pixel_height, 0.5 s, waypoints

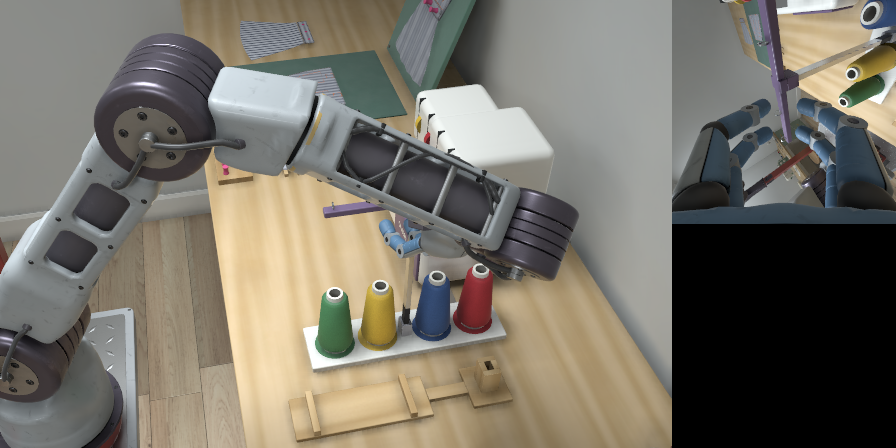R 79 647 761, -45 49 74, 2 84 -54, 28, tips 18 -22 147, 18 22 146, -18 22 147, -18 -22 146. Camera 944, 0 66 75, 100 1 0

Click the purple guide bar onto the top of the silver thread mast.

R405194309458492490501i500500500m500500500r500499500
